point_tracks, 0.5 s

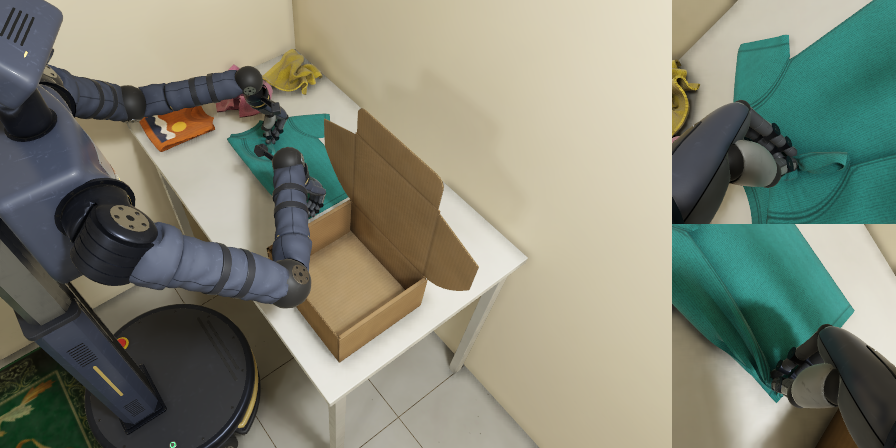R -97 -37 1417, -21 77 61, 60 -39 70, 0, tips 16 45 124, 22 56 127, 3 47 124, -12 48 122, -28 50 109. L -190 -247 1566, -26 73 63, -71 30 -63, 0, tips 15 -41 125, 21 -54 126, 4 -49 125, -12 -48 122, -28 -50 109. Base. Camera 1933, 0 -59 -81
0: (306.0, 171.2, 1.344)
1: (295.4, 210.2, 1.410)
2: (300.4, 207.4, 1.424)
3: (0.016, 0.045, 0.124)
4: (0.022, 0.056, 0.127)
5: (0.003, 0.047, 0.124)
6: (-0.012, 0.048, 0.122)
7: (-0.028, 0.050, 0.109)
10: (277.4, 102.0, 1.490)
11: (266.8, 138.7, 1.559)
12: (272.3, 137.4, 1.572)
13: (0.015, -0.041, 0.125)
14: (0.021, -0.054, 0.126)
15: (0.004, -0.049, 0.125)
16: (-0.012, -0.048, 0.122)
17: (-0.028, -0.050, 0.109)
base: (0.000, 0.000, 0.000)

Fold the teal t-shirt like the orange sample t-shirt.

0: (307.7, 169.5, 1.344)
1: (292.9, 211.0, 1.398)
2: (306.1, 203.4, 1.436)
3: (0.015, 0.023, 0.124)
4: (0.021, 0.070, 0.125)
5: (0.004, 0.071, 0.125)
6: (-0.012, 0.070, 0.121)
7: (-0.027, 0.072, 0.109)
10: (279.2, 100.7, 1.490)
11: (263.8, 138.6, 1.549)
12: (278.3, 135.1, 1.582)
13: (0.015, -0.023, 0.124)
14: (0.021, -0.070, 0.126)
15: (0.004, -0.071, 0.125)
16: (-0.012, -0.070, 0.122)
17: (-0.028, -0.071, 0.109)
